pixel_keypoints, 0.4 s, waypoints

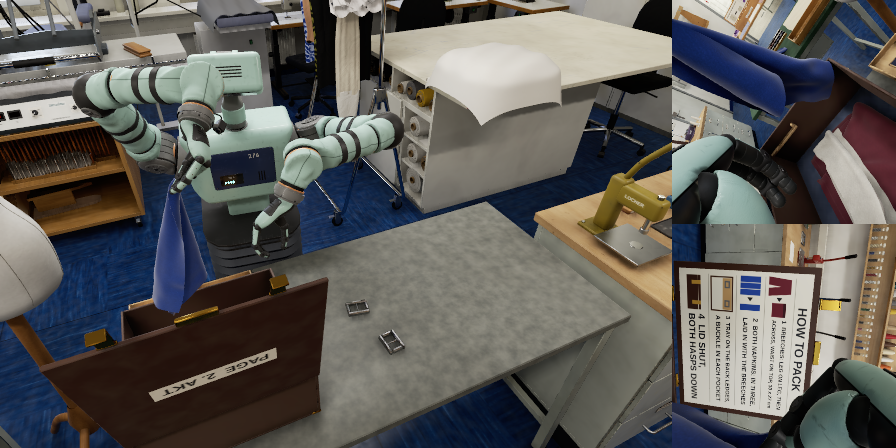R -283 -68 773, -56 82 10, 60 48 -64, 0, tips 5 44 102, 16 24 97, 2 48 109. L -136 53 938, 12 88 45, 85 -33 42, 31, tips 13 -18 104, 18 -61 105, 3 -61 105. Base. Camera 935, -2 -80 -61

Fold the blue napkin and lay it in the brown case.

R378359500t512530481i499493495m503477487 L427460500447529499428540501t500500500i500500500m500500500 B500500500
